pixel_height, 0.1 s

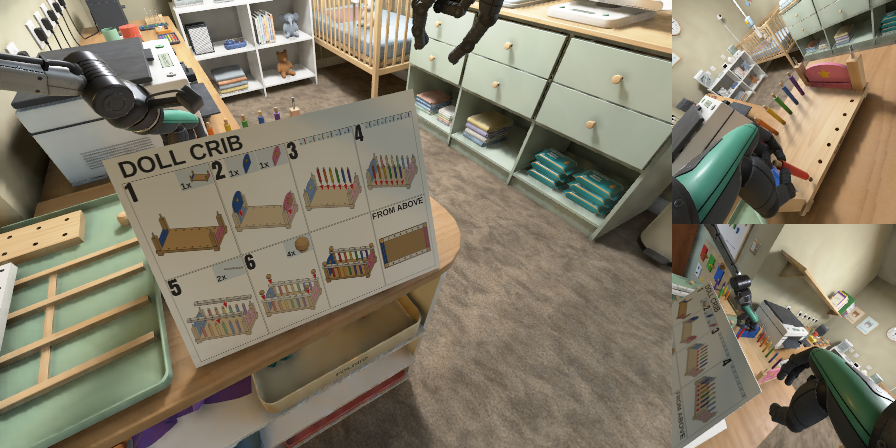R 135 133 469, -27 95 13, -85 -30 44, 34, tips 15 22 124, 24 71 125, 6 71 125, -10 40 66, -21 39 60. L -276 335 500, 0 100 2, -8 2 -100, 2, tips 17 -34 106, 18 -57 108, 7 -45 62, -10 -43 56, -22 -42 51. Base. Head 11 34. Camera 457, -3 71 70, 100 4 0

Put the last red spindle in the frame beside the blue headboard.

R438044324500500500499t500500500i500500500r500499500l500500500 L198166120500500500498t499497498i501507495m500500500r500501500l500500500
